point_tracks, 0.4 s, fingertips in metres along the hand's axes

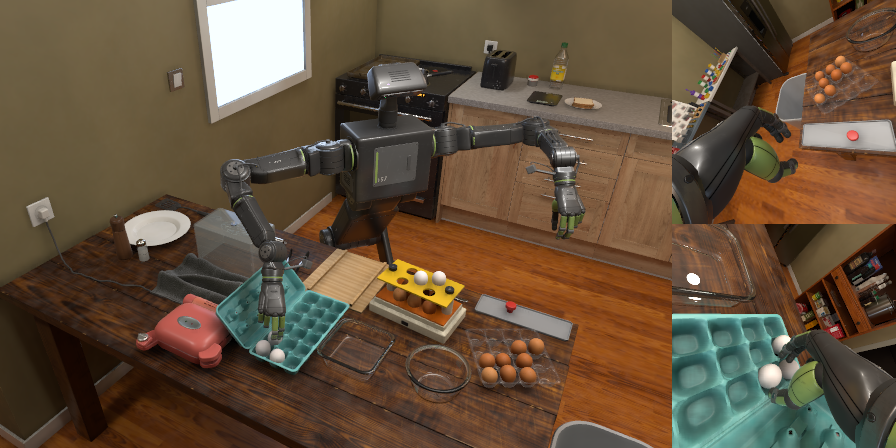R -177 304 1555, -14 86 49, 18 51 -84, 50, tips 15 14 125, 24 79 126, 6 80 125, -10 40 66, -21 39 59. L 677 21 1625, -1 85 52, -5 -52 85, 34, tips 15 -22 124, 24 -71 125, 6 -71 125, -10 -40 66, -21 -39 60. Base. Camera 1910, 1 -86 -52
0: (278.0, 294.4, 1.496)
1: (273.3, 319.2, 1.584)
2: (275.4, 335.3, 1.525)
3 thumb: (0.015, 0.014, 0.125)
4 index: (0.024, 0.079, 0.126)
5 middle: (0.006, 0.080, 0.125)
6 ring: (-0.010, 0.040, 0.066)
7 little: (-0.021, 0.039, 0.059)
10: (566.2, 195.4, 1.563)
11: (553.5, 225.4, 1.648)
12: (560.8, 234.8, 1.602)
13 thumb: (0.015, -0.022, 0.124)
14 index: (0.024, -0.071, 0.125)
15 middle: (0.006, -0.071, 0.125)
16 ring: (-0.010, -0.040, 0.066)
17 little: (-0.021, -0.039, 0.060)
base: (0.000, 0.000, 0.000)

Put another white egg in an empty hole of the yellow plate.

0: (278.6, 300.6, 1.509)
1: (273.9, 324.7, 1.598)
2: (276.0, 341.1, 1.538)
6 ring: (-0.010, 0.040, 0.065)
10: (566.2, 195.4, 1.563)
11: (553.5, 225.5, 1.648)
12: (560.8, 234.9, 1.602)
13 thumb: (0.015, -0.021, 0.124)
15 middle: (0.006, -0.072, 0.126)
16 ring: (-0.010, -0.040, 0.065)
17 little: (-0.021, -0.039, 0.059)
